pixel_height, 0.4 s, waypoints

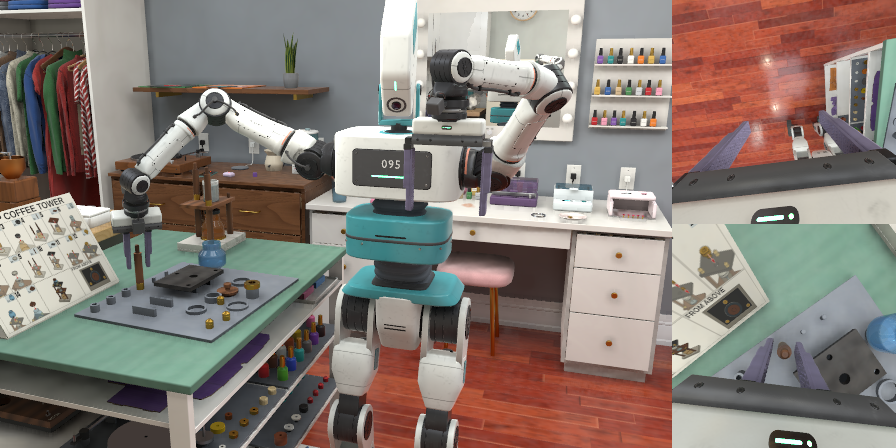R -563 566 1734, -12 96 27, 91 1 41, 40. L 208 279 1195, 0 100 0, -95 0 32, 128. Base. Camera 654, 0 25 97, 100 0 0

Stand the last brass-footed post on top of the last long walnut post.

R137262087500500500473 L445205375 B499500500
